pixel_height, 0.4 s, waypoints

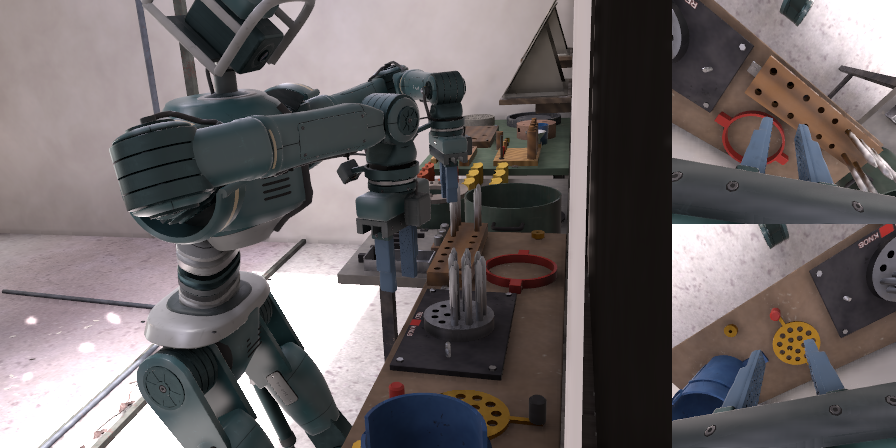R 56 341 832, 1 100 0, 59 0 81, 44. L 196 365 1295, 0 100 0, -12 0 99, 26. Base. Camera 540, -3 30 95, 100 8 0

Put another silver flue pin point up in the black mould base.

R398273200500500500500 L449182155502520501500
